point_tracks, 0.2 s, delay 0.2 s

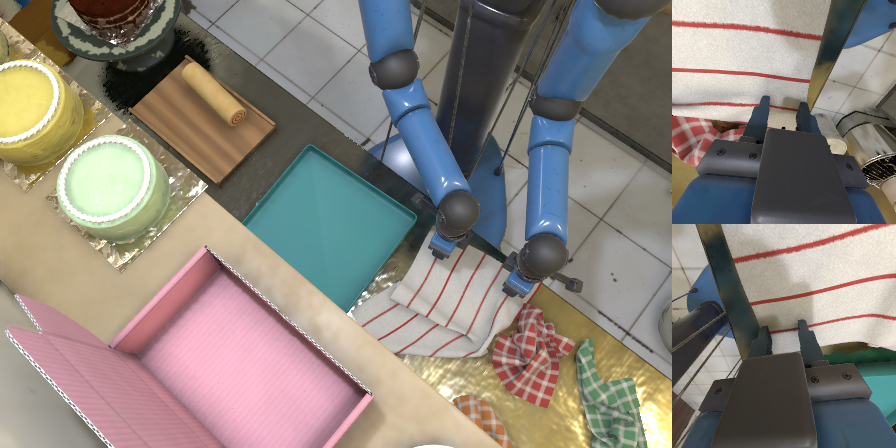R 243 48 1286, 5 32 94, -52 82 -25, 40. L 394 128 1249, 5 32 94, 59 -77 23, 40. Base. Camera 2078, -5 -33 -94
0: (450.4, 227.4, 1.173)
1: (448.9, 233.4, 1.294)
2: (436.5, 255.2, 1.278)
10: (529.1, 267.5, 1.136)
11: (521.6, 270.4, 1.256)
12: (507.3, 292.1, 1.242)
base: (0.000, 0.000, 0.000)

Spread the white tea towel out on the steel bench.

0: (450.5, 227.7, 1.174)
1: (449.0, 233.7, 1.295)
2: (436.6, 255.5, 1.280)
10: (528.9, 267.8, 1.138)
11: (521.4, 270.8, 1.258)
12: (507.1, 292.4, 1.244)
